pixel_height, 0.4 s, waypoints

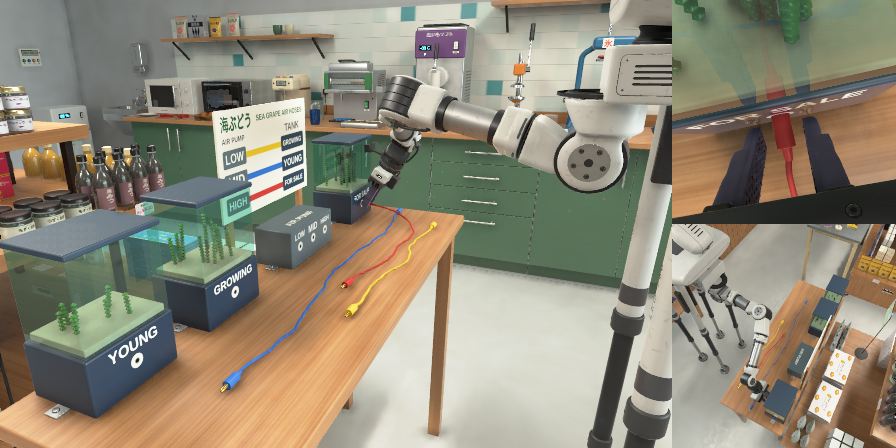R 92 405 1400, -45 87 21, 42 -1 91, 31. Base. Camera 459, 0 32 95, 100 1 0

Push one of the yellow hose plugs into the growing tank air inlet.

R373194093500483500500 B500500500
